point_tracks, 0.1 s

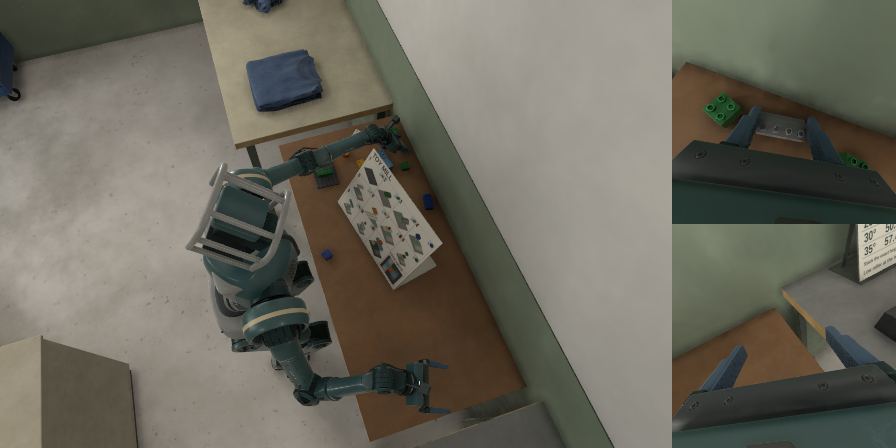R 313 476 1224, 88 26 39, -7 89 -44, 110. L 281 -345 1803, 65 3 76, 43 81 -40, 62. Base. Camera 1503, -2 -43 -90
0: (409.4, 382.6, 1.178)
1: (442.3, 364.1, 1.253)
2: (444.1, 412.0, 1.195)
10: (385.1, 137.1, 1.712)
11: (405.8, 149.3, 1.786)
12: (396.2, 135.2, 1.819)
base: (0.000, 0.000, 0.000)

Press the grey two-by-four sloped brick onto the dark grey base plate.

10: (384.5, 133.3, 1.692)
11: (404.9, 145.4, 1.767)
12: (396.7, 132.8, 1.797)
